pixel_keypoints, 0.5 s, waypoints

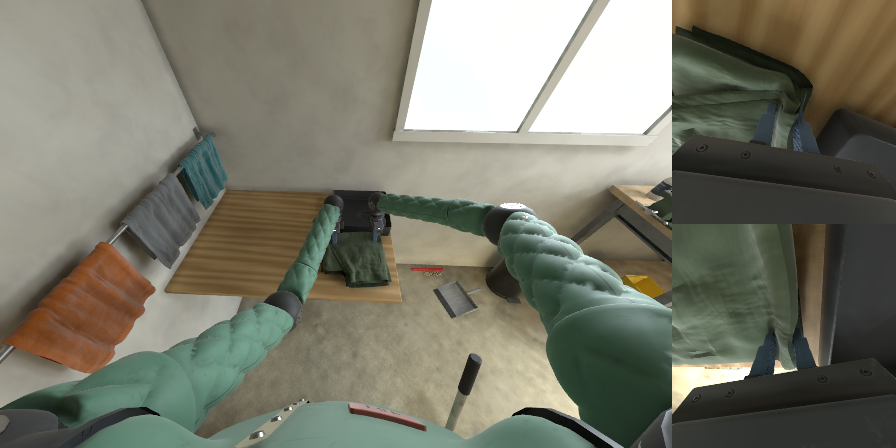R 189 65 1124, 1 77 64, -7 -63 77, 24. L -9 76 1115, 1 77 64, -7 -63 77, 24. Base. Head 0 46. Camera 1693, 0 -69 -72

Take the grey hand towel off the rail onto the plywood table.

R540488492537520496536507503 L497491493497512504497525496 B500500500 E501500
